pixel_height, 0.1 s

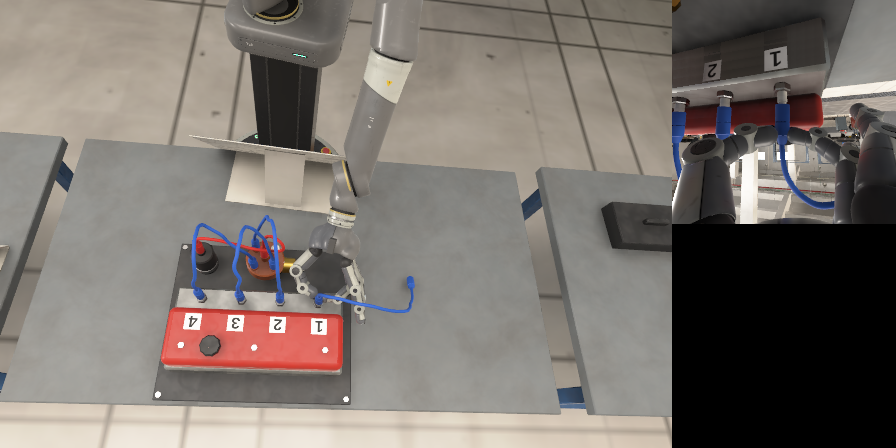R 65 916 241, -19 56 -80, 96 -7 -28, 11, tips 0 -20 157, 30 94 176, 0 14 160, -30 99 175. Base. Camera 1055, 10 90 42, 99 -11 0

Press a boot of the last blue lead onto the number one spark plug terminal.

R319299126501500500489t500519489i500500500m500470479 B500500500
